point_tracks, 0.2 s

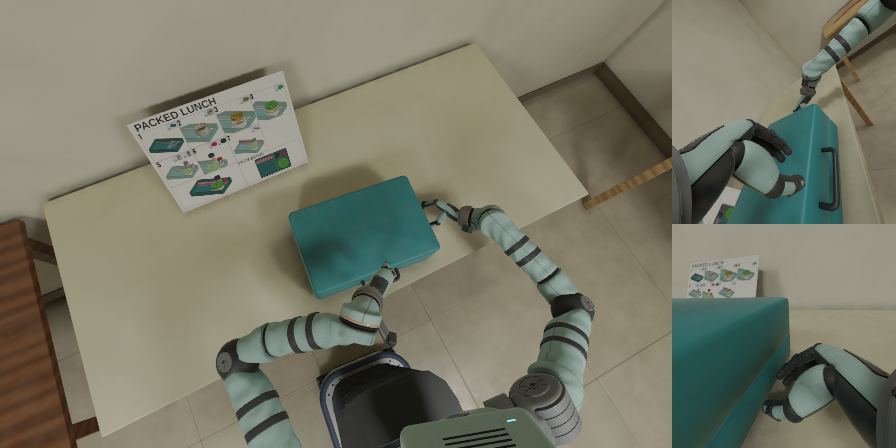R 264 -15 1084, -72 45 52, -35 -89 28, 30, tips 13 18 105, 17 60 106, 3 61 106. L 107 139 845, 4 17 98, -49 86 -13, 28, tips 13 -19 104, 18 -60 105, 3 -60 106. Base. Camera 1823, 5 -32 -95
0: (456.2, 199.0, 1.022)
1: (424.4, 225.3, 1.077)
2: (417.5, 210.9, 1.091)
3: (0.013, 0.018, 0.105)
4: (0.017, 0.060, 0.106)
5: (0.003, 0.061, 0.106)
10: (384.9, 280.4, 0.727)
11: (375.1, 290.1, 0.842)
12: (384.7, 272.2, 0.848)
13: (0.013, -0.019, 0.104)
14: (0.018, -0.060, 0.105)
15: (0.003, -0.060, 0.106)
base: (0.000, 0.000, 0.000)

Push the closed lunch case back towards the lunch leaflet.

0: (453.8, 199.9, 1.022)
1: (422.1, 226.2, 1.077)
2: (415.2, 211.7, 1.091)
3: (0.013, 0.017, 0.104)
10: (384.9, 280.4, 0.727)
11: (375.1, 290.0, 0.842)
12: (384.6, 272.3, 0.848)
13: (0.012, -0.019, 0.104)
14: (0.018, -0.059, 0.105)
